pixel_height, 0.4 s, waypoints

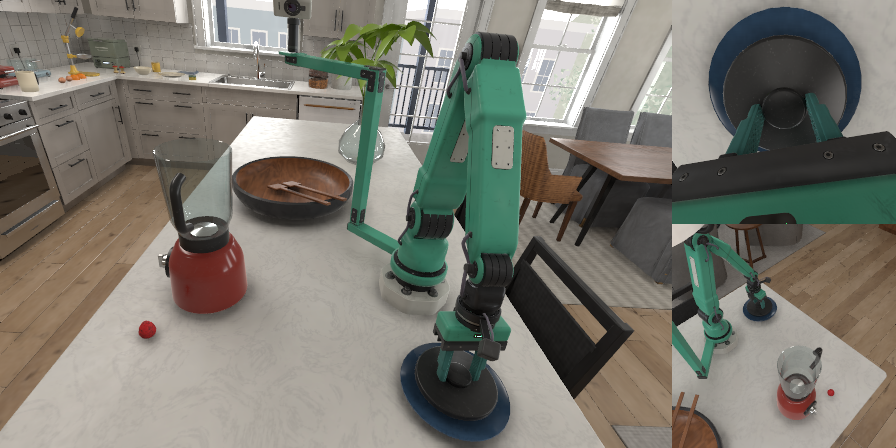R 269 527 404, 1 99 -11, -100 0 -7, 51. Camera 585, 4 50 86, 100 -9 0

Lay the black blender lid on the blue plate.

R456376047500500500487
